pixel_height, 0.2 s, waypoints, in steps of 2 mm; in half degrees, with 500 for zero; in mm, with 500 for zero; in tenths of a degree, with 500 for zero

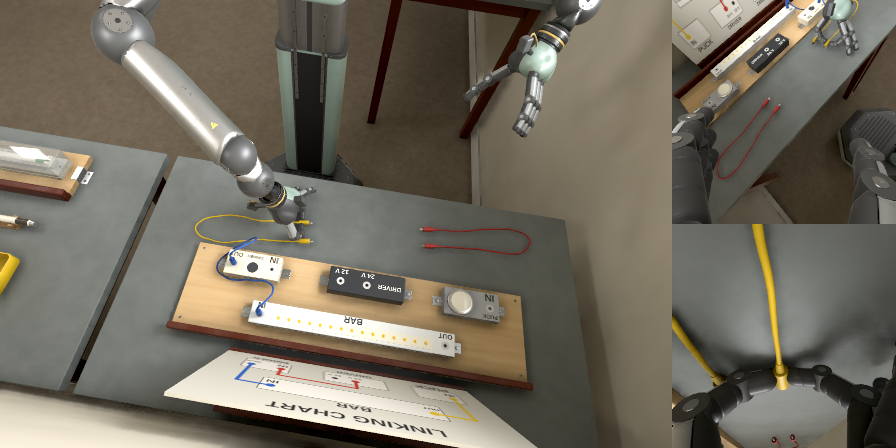R -31 861 442, 41 91 5, 3 -7 100, 7, tips 0 -15 127, 23 101 131, 0 10 130, -23 93 137. L 384 576 584, -47 73 -49, -52 23 83, 126, tips 0 76 145, 23 -74 147, 0 -74 147, -23 -74 147. Base. Camera 1722, 6 89 46, 100 -6 0

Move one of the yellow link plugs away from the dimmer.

R303222429500501499493t500506498i500495505m500492495r500493504 L495109573500500500500 B500500500
